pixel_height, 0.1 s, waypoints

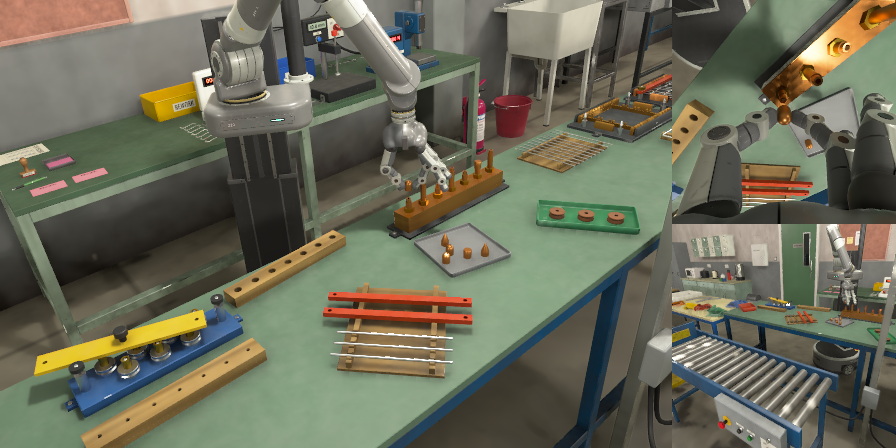R 137 652 1325, 4 100 -1, 99 -4 -10, 13, tips 0 -19 175, 30 107 171, 0 18 177, -30 94 177. Base. Camera 801, -4 50 87, 100 9 0

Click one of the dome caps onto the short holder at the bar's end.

R407182146500500500487t500509497i500500499m500483493r500499500 B500500500
